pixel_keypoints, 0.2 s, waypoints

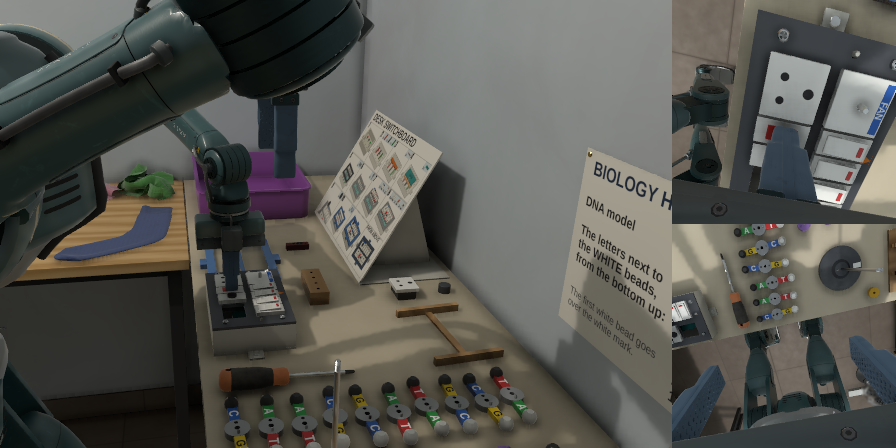R -65 -79 697, -4 93 35, 24 35 -91, 110. L -178 100 1107, -3 93 35, 97 -6 23, 0. Base. Camera 562, 4 -94 -35

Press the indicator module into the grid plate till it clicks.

R439216501 L392467493401566494386568493 B500500500
